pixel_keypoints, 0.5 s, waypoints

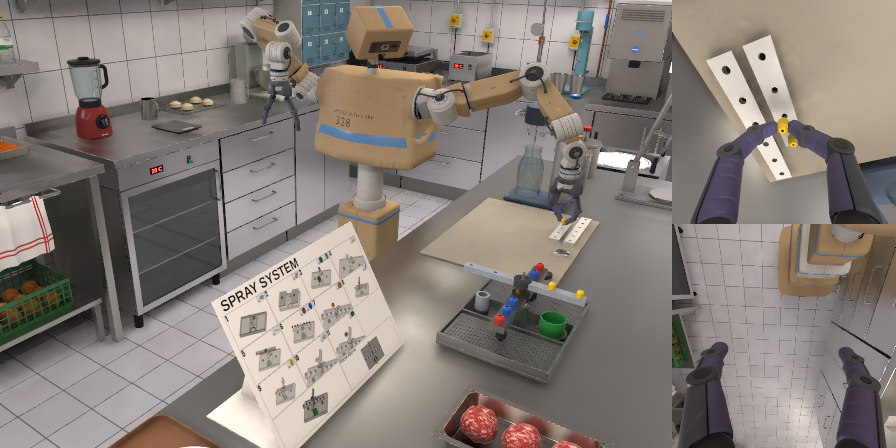R -189 -343 1993, -1 92 40, 83 23 -51, 126, tips 0 -74 146, 0 74 147. L 726 -17 1862, 7 89 46, -64 -32 70, 8, tips 0 12 145, 0 -13 146. Base. Camera 774, 1 -92 -40

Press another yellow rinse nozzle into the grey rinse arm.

R443296500428344500461354500 L728422451719474452722479454t500480489i500530483 B500500500
